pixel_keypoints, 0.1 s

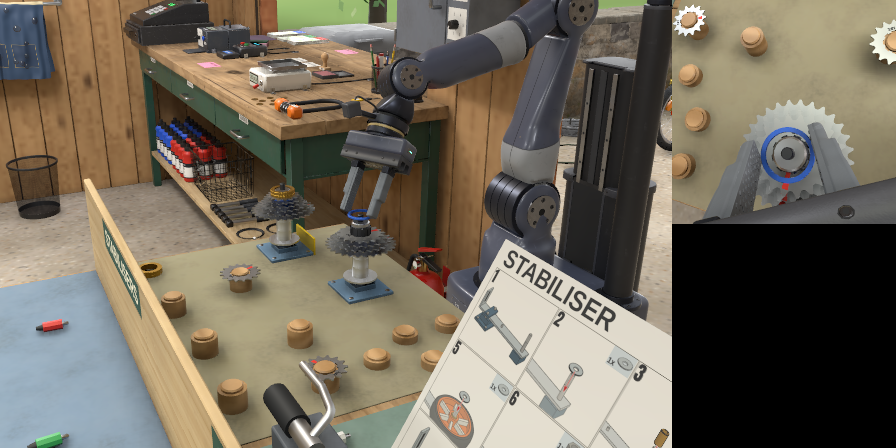R 39 -27 1214, -32 94 -11, -81 -21 55, 41. Base. Camera 1457, -1 -93 -37

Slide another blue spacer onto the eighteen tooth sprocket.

R546375501534480505513472497 B500500500
